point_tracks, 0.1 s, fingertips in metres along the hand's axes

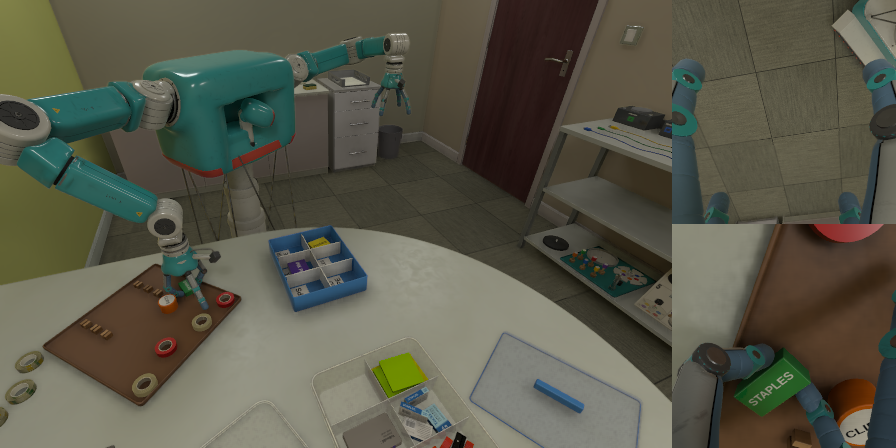R -372 164 875, 0 83 56, -73 39 -57, 26, tips 0 -19 123, 92 0 112, 0 20 123, -93 0 111. L 204 -433 1292, 0 83 56, -57 46 -68, 126, tips 0 73 123, 73 0 123, 0 -73 123, -73 0 123. Base. Camera 645, 0 -83 -56
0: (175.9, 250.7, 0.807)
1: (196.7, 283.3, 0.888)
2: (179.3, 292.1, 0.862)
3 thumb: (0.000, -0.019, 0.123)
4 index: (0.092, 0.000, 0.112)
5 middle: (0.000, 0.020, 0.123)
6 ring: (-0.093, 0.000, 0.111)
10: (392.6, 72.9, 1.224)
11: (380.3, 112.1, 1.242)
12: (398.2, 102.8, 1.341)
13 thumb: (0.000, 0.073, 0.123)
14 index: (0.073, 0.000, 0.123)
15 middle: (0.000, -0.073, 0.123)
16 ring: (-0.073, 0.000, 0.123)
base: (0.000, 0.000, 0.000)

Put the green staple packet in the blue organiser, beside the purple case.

0: (175.7, 250.0, 0.805)
1: (193.5, 284.2, 0.881)
2: (182.6, 289.8, 0.865)
3 thumb: (0.000, -0.010, 0.119)
4 index: (0.089, 0.000, 0.114)
5 middle: (0.000, 0.007, 0.117)
6 ring: (-0.089, 0.000, 0.115)
10: (392.7, 72.9, 1.224)
11: (380.4, 112.1, 1.241)
12: (398.3, 102.8, 1.341)
